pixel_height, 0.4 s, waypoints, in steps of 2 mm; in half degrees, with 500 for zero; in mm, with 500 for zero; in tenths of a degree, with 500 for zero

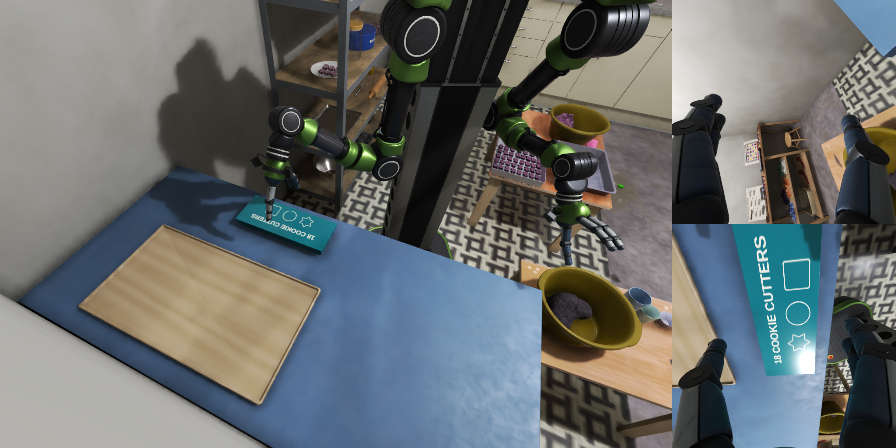R -153 677 656, 0 100 -1, 40 1 91, 126, tips 0 -75 145, 12 73 147, -12 74 147. L 678 671 464, 16 32 -93, -5 95 31, 126, tips 0 75 145, 12 -74 147, -12 -74 147. Base. Camera 1612, 1 77 64, 100 -1 0

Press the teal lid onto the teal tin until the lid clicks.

done
